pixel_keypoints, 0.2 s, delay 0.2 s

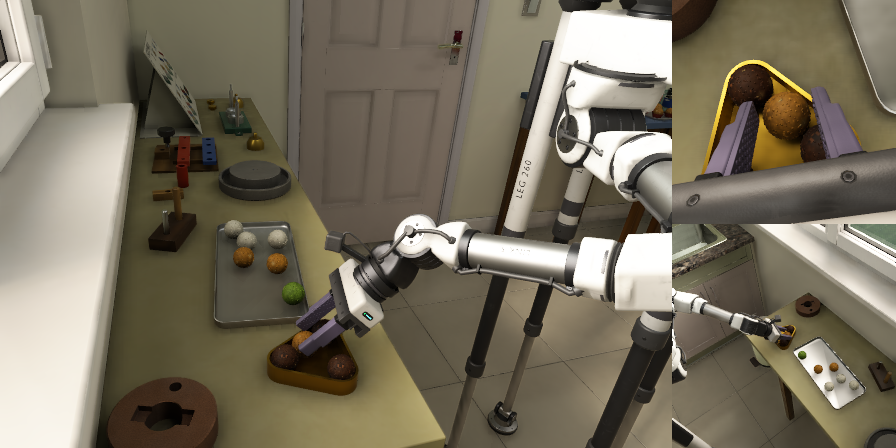R -43 166 754, -74 63 23, -14 -48 87, 44. Camera 1352, 6 -88 -48

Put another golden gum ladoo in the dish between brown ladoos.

R523537523463626526465583537
